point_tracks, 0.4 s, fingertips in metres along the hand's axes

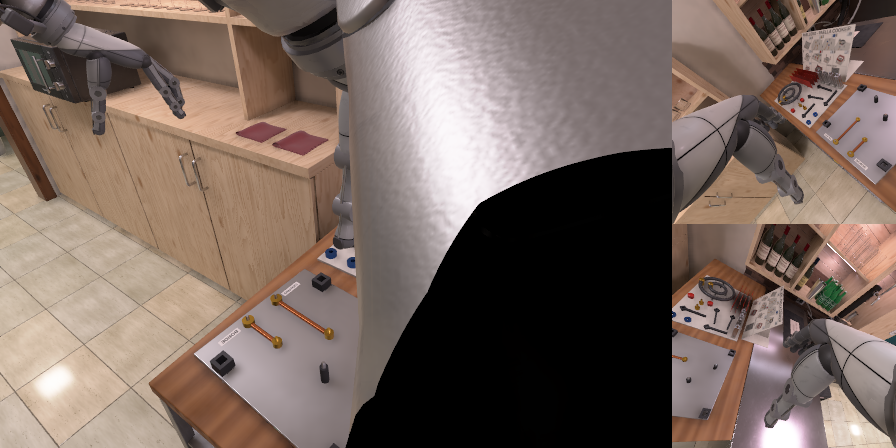R 52 -19 340, 5 82 57, 82 -36 45, 104, tips 9 -10 133, 25 112 135, 7 113 135, -11 113 131. L -314 -169 659, 5 82 57, -82 36 -45, 104, tips 9 10 133, 25 -112 135, 6 -113 135, -11 -113 131. Base. Camera 676, -5 -82 -58
0: (406.0, 45.1, 0.271)
1: (337.6, 227.1, 0.313)
2: (450.0, 176.3, 0.368)
3 thumb: (0.009, -0.010, 0.133)
4 index: (0.025, 0.112, 0.135)
5 middle: (0.007, 0.113, 0.135)
6 ring: (-0.011, 0.113, 0.131)
10: (111.8, 36.6, 0.590)
11: (97.1, 127.4, 0.631)
12: (176.9, 108.2, 0.686)
13 thumb: (0.009, 0.010, 0.133)
14 index: (0.025, -0.112, 0.135)
15 middle: (0.006, -0.113, 0.135)
16 ring: (-0.011, -0.113, 0.131)
base: (0.000, 0.000, 0.000)

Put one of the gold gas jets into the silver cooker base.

0: (404.8, 44.3, 0.272)
1: (336.9, 226.2, 0.313)
2: (449.3, 175.5, 0.369)
10: (111.8, 36.6, 0.590)
11: (97.1, 127.3, 0.632)
12: (176.8, 108.1, 0.687)
base: (-0.007, 0.090, -0.133)
